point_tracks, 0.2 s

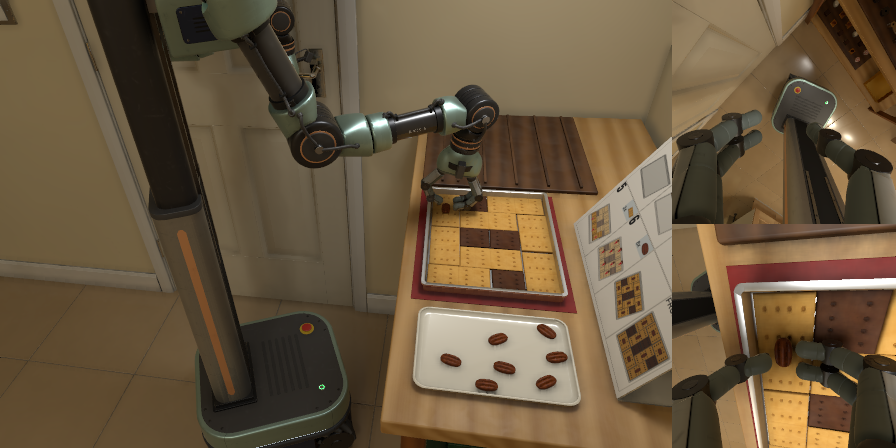R 242 -43 1159, -10 76 64, 98 17 -6, 21, tips 0 -20 130, 12 19 131, -12 19 131. L -122 -316 1421, 6 78 63, 55 49 -67, 45, tips 0 32 145, 12 -30 146, -12 -30 146. Base. Camera 728, -6 -78 -62
0: (459.3, 157.3, 1.082)
1: (436.5, 202.0, 1.160)
2: (455.2, 205.1, 1.158)
3: (0.000, -0.020, 0.130)
4: (0.012, 0.019, 0.131)
5: (-0.012, 0.019, 0.131)
10: (284.1, 62.0, 1.346)
11: (295.8, 109.6, 1.400)
12: (283.7, 101.1, 1.443)
13: (0.000, 0.032, 0.145)
14: (0.012, -0.030, 0.146)
15: (-0.012, -0.030, 0.146)
base: (0.000, 0.000, 0.000)

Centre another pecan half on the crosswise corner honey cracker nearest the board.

0: (458.4, 155.1, 1.079)
1: (435.1, 200.2, 1.157)
2: (456.7, 203.6, 1.154)
3: (0.000, -0.023, 0.130)
4: (0.012, 0.022, 0.131)
5: (-0.012, 0.022, 0.131)
10: (284.0, 62.0, 1.347)
11: (295.8, 109.6, 1.399)
12: (283.6, 101.1, 1.444)
14: (0.012, -0.031, 0.146)
15: (-0.012, -0.031, 0.146)
